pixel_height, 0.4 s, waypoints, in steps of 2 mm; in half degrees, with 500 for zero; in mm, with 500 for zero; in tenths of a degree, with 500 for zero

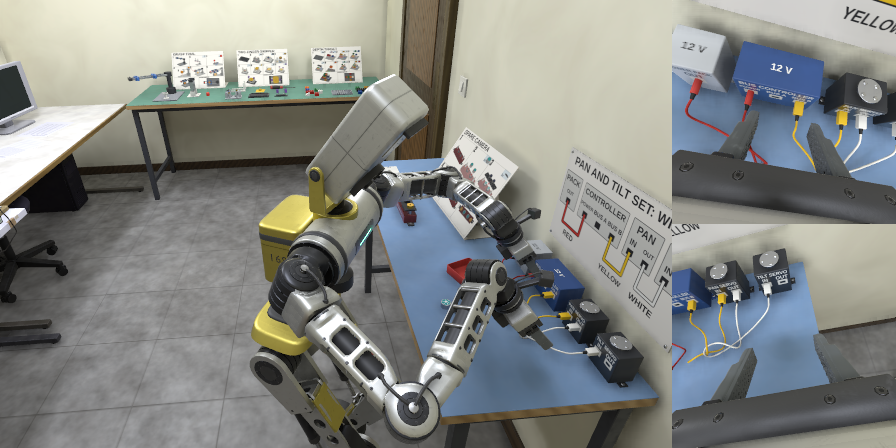R 408 662 666, 65 76 8, 13 0 -99, 70. L 517 703 946, 60 80 5, 8 0 -100, 59. Base. Camera 1627, -1 51 86, 100 2 0

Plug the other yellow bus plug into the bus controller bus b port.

R527328484500500501500 L514242483500500501511 B500500500
